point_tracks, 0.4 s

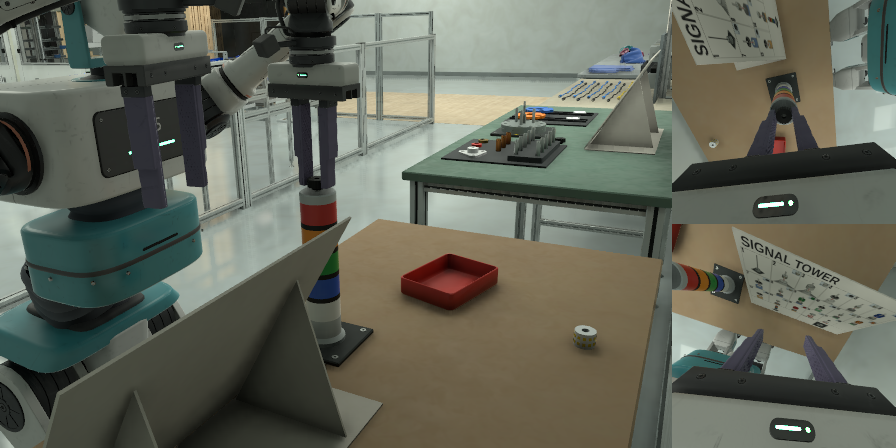R -181 -43 687, 4 94 33, -31 32 -89, 76. L -28 -69 903, 3 94 33, -83 -16 53, 28. Base. Camera 1265, -4 -94 -33
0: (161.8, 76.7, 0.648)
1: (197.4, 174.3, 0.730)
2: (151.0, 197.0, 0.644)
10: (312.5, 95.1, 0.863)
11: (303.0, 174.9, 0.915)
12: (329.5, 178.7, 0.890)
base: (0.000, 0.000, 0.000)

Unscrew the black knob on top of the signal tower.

0: (162.3, 76.9, 0.647)
1: (197.8, 174.5, 0.730)
2: (151.5, 197.3, 0.644)
10: (312.1, 95.2, 0.862)
11: (302.1, 178.6, 0.896)
12: (330.1, 175.3, 0.908)
